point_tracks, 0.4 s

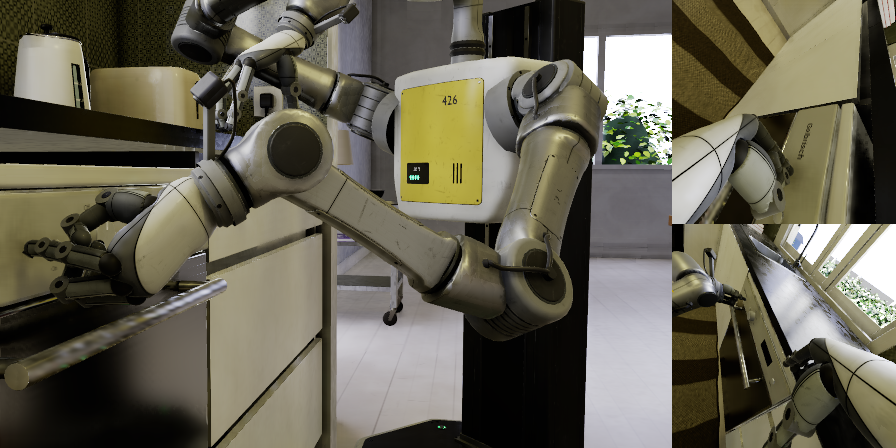R -105 -150 992, 0 100 8, -83 4 -56, 104, tips 9 -10 133, 25 112 135, 7 113 135, -11 113 131. L -256 24 575, -98 9 19, 6 -76 65, 0, tips 22 -47 87, 19 -49 134, 6 -47 80, -11 -44 72. Camera 836, 0 -100 -7
0: (264.2, 40.5, 0.983)
1: (300.2, 124.3, 1.027)
2: (226.5, 120.6, 0.957)
3: (0.009, -0.010, 0.133)
4: (0.025, 0.112, 0.135)
5: (0.007, 0.113, 0.135)
6: (-0.011, 0.113, 0.131)
10: (167.9, 238.8, 0.552)
11: (42.9, 241.3, 0.582)
12: (34.8, 259.4, 0.569)
13: (0.022, -0.047, 0.087)
14: (0.019, -0.049, 0.134)
15: (0.006, -0.047, 0.080)
16: (-0.011, -0.044, 0.072)

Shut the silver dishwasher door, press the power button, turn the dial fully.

0: (265.0, 40.4, 0.983)
1: (300.9, 124.2, 1.027)
2: (227.3, 120.4, 0.957)
10: (198.1, 237.1, 0.601)
11: (81.4, 238.1, 0.631)
12: (74.6, 254.8, 0.618)
13: (0.023, -0.048, 0.087)
14: (0.018, -0.051, 0.134)
15: (0.006, -0.047, 0.081)
16: (-0.011, -0.044, 0.071)
